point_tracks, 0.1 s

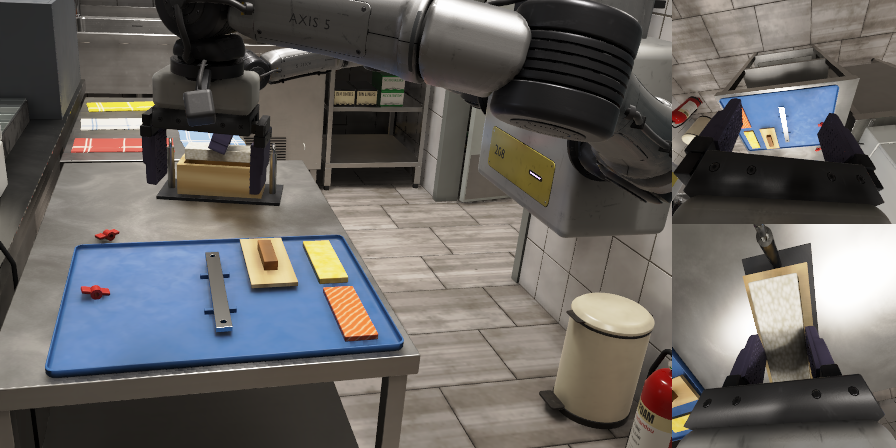R -255 -180 1539, -41 84 35, 0 -38 92, 50. L -132 -53 716, -7 91 40, -99 -10 5, 94. Base. Camera 1415, 6 -92 -39
0: (238.8, 92.1, 1.497)
1: (216.8, 146.0, 1.507)
2: (221.7, 137.4, 1.571)
10: (206.4, 53.7, 0.668)
11: (151.9, 166.4, 0.719)
12: (261.2, 177.1, 0.714)
base: (0.000, 0.000, 0.000)

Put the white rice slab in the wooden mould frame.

0: (238.4, 95.8, 1.499)
1: (216.9, 149.5, 1.511)
2: (221.6, 140.9, 1.573)
10: (206.4, 53.8, 0.669)
11: (151.9, 166.4, 0.719)
12: (261.2, 177.2, 0.714)
